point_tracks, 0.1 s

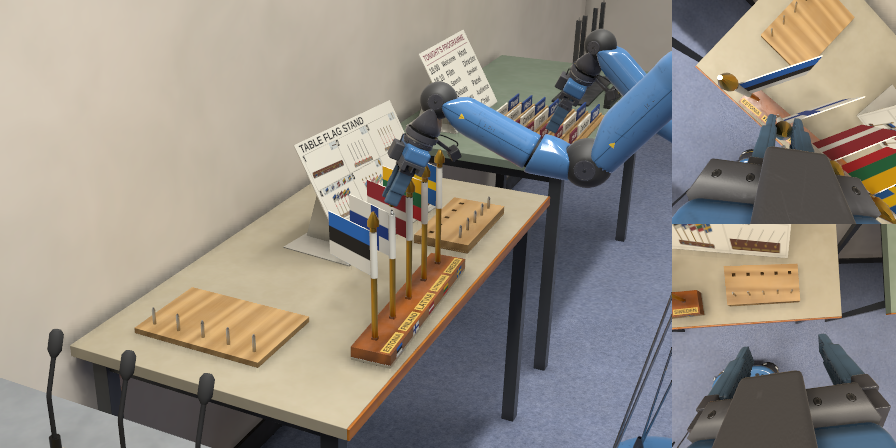R 558 -268 2522, -33 71 62, 37 -50 78, 94. L 116 -58 2085, -41 86 32, -10 -39 92, 23. Base. Camera 1865, -1 -92 -40
0: (578.8, 78.7, 2.448)
1: (551.6, 126.6, 2.478)
2: (560.5, 107.5, 2.567)
10: (415.5, 144.4, 2.047)
11: (389.1, 191.4, 2.104)
12: (392.3, 198.9, 2.065)
base: (0.000, 0.000, 0.000)

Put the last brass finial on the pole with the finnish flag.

0: (578.6, 78.8, 2.448)
1: (551.4, 126.7, 2.478)
2: (560.4, 107.6, 2.567)
10: (415.2, 148.6, 2.050)
11: (389.6, 197.3, 2.098)
12: (391.1, 200.9, 2.079)
